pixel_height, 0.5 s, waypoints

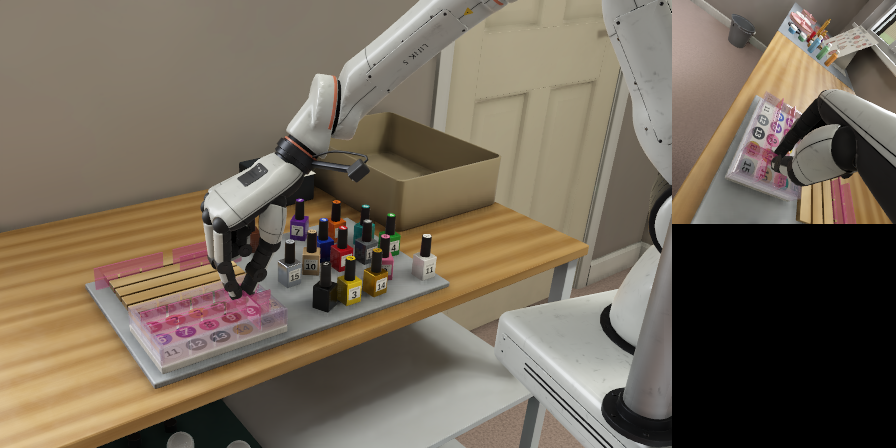R -116 523 887, -6 100 -2, -88 -7 -47, 0, tips 22 59 176, 24 77 178, 9 64 89, -15 61 79, -31 60 72. Camera 593, 2 43 90, 100 -4 0

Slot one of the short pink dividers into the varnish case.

R241287065500500500500t500499500i500501500m500500500r500500499l501500500
